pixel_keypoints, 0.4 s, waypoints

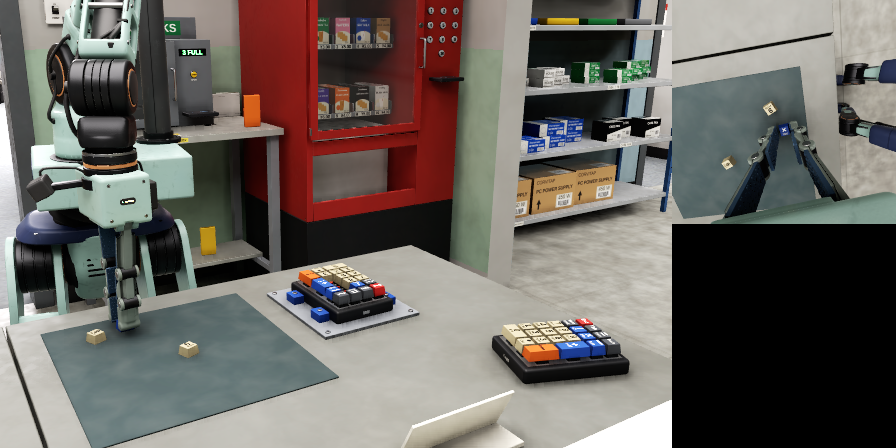R -274 109 886, 0 96 27, -61 -22 76, 22. Camera 385, 0 -96 -28

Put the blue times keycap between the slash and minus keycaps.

R280491500292630505284619496
